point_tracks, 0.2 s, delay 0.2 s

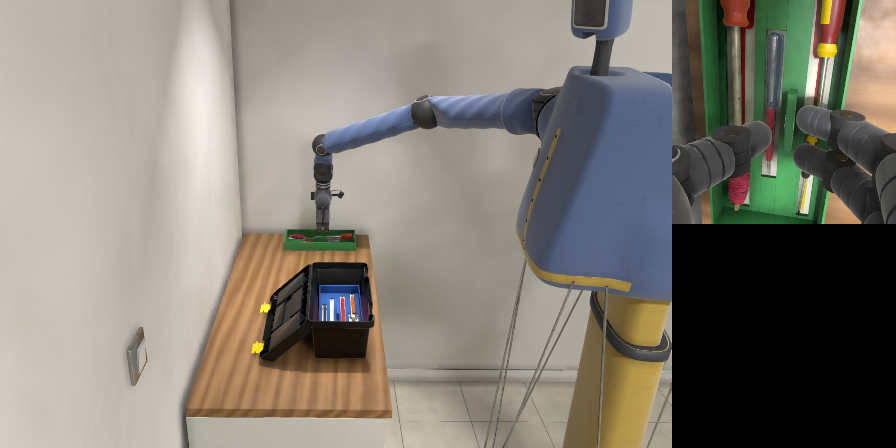R -56 5 2450, -2 87 50, 1 50 -87, 16, tips 0 -21 176, 15 18 177, -15 18 177. Base. Camera 1061, 1 -92 -39
0: (322.0, 198.7, 2.390)
1: (321.8, 221.9, 2.466)
2: (321.7, 226.3, 2.435)
3: (0.000, -0.021, 0.176)
4: (0.015, 0.018, 0.177)
5: (-0.015, 0.018, 0.177)
base: (0.000, 0.000, 0.000)

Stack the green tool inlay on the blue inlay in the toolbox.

0: (322.0, 206.3, 2.404)
1: (321.8, 228.9, 2.482)
2: (321.7, 233.9, 2.446)
3: (0.000, -0.022, 0.176)
4: (0.015, 0.021, 0.178)
5: (-0.015, 0.021, 0.178)
